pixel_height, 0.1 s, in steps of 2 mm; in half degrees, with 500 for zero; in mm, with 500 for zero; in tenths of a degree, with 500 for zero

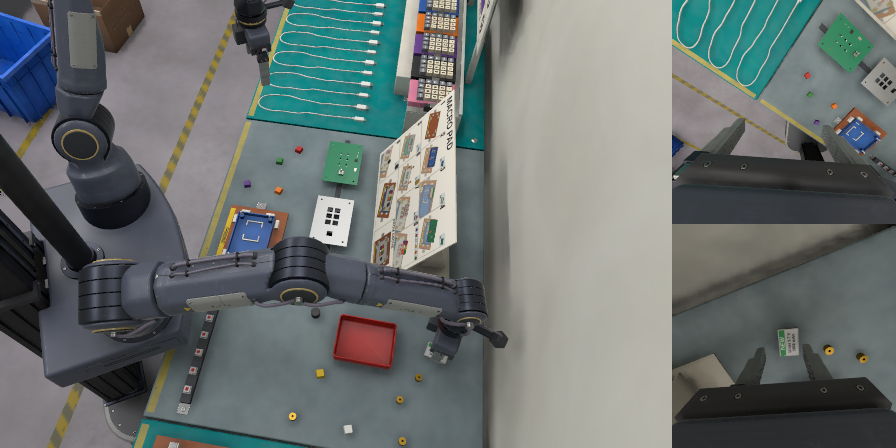R 252 1063 366, 0 100 0, -40 0 -92, 52. L -169 843 983, 0 100 0, 37 0 -93, 110. Base. Camera 1912, 2 85 53, 100 -2 0

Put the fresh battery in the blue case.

R439345420 L257063534 B500500500
